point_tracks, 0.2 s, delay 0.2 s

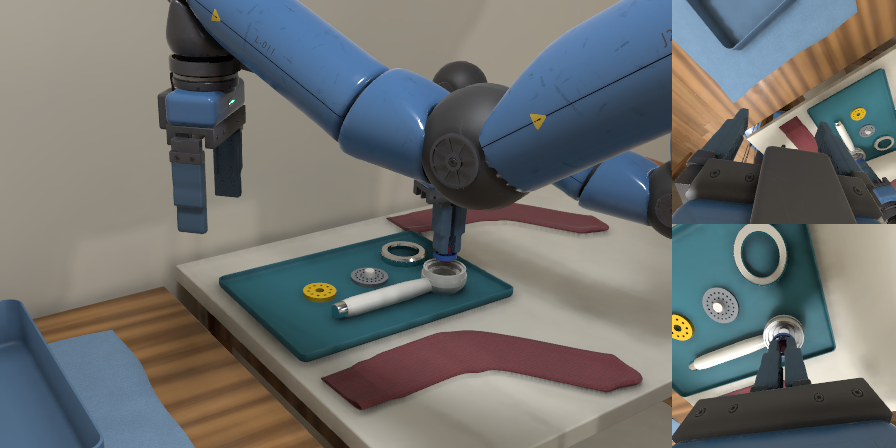R 160 27 1162, -2 92 38, 93 -12 35, 10. L -130 -23 837, -2 92 39, 21 -37 90, 94. Base. Camera 547, 2 -92 -39
0: (452.4, 162.2, 1.116)
1: (436.8, 242.8, 1.157)
2: (455.0, 240.0, 1.168)
10: (205.4, 86.6, 0.791)
11: (228.4, 182.8, 0.889)
12: (189.6, 221.2, 0.786)
base: (0.000, 0.000, 0.000)

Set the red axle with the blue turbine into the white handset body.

0: (452.0, 166.0, 1.118)
1: (439.3, 245.9, 1.161)
2: (451.8, 244.0, 1.168)
10: (205.1, 86.9, 0.791)
11: (228.1, 183.0, 0.889)
12: (189.2, 221.5, 0.786)
